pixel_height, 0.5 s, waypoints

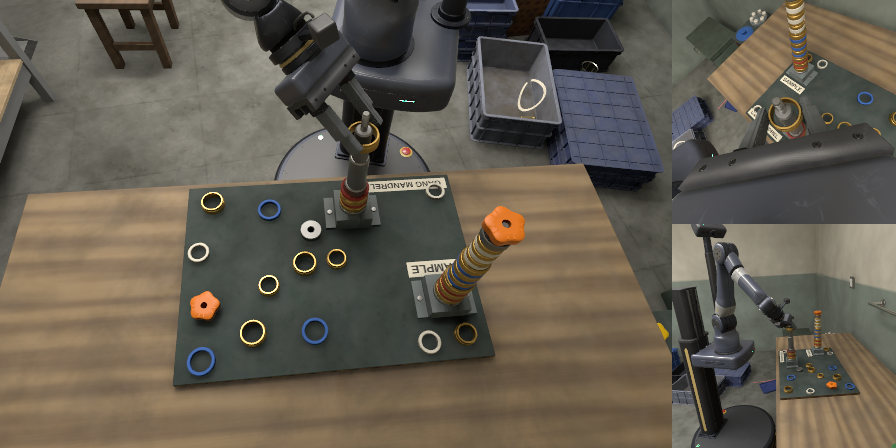R 55 437 379, 65 65 -39, -51 -1 -86, 47. Base. Camera 674, 4 88 47, 100 -4 0

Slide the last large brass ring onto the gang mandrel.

R356167152500500500488 B500500500
